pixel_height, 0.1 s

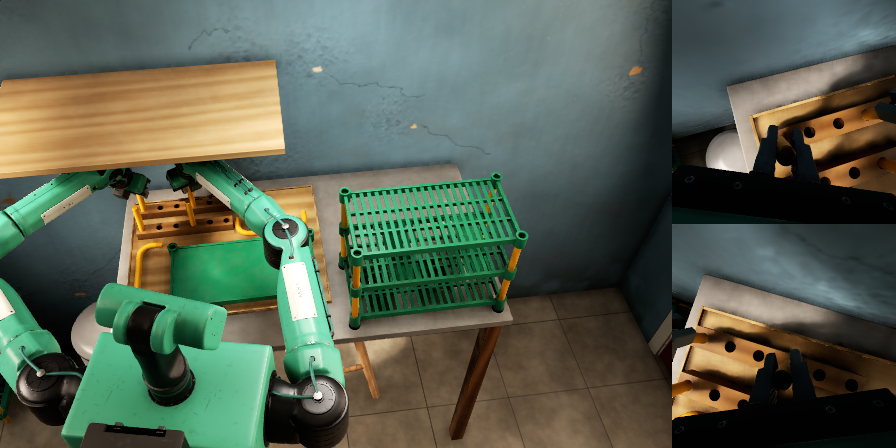R -416 1268 1254, -25 90 36, 83 0 56, 15. L -544 1270 1235, 12 90 42, 95 1 -30, 15. Base. Camera 1363, 0 75 66, 100 0 0

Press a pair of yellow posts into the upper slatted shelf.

R185182116500500500485 L138187112500500500485 B500500500
